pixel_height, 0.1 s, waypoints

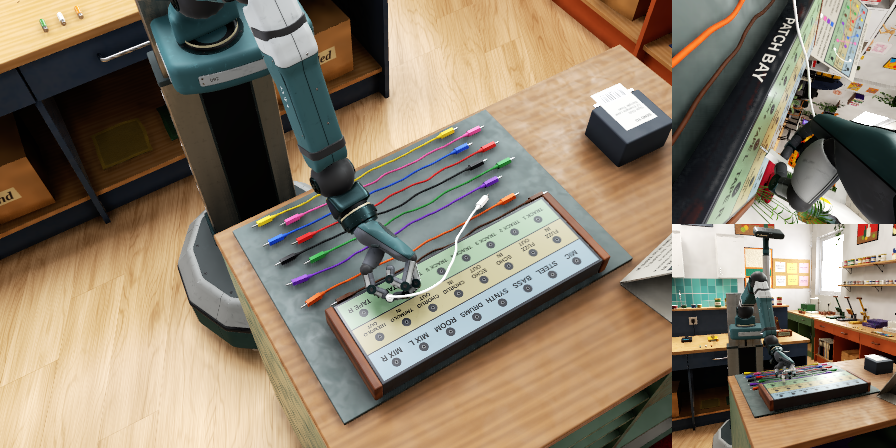R 13 1051 583, -12 52 -85, 99 0 -14, 1, tips 18 35 106, 19 58 108, 7 45 64. Base. Camera 1147, -6 81 58, 100 7 0

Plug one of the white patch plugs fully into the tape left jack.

R389302089500499500499t501510495i502490494m500500500 B500500500
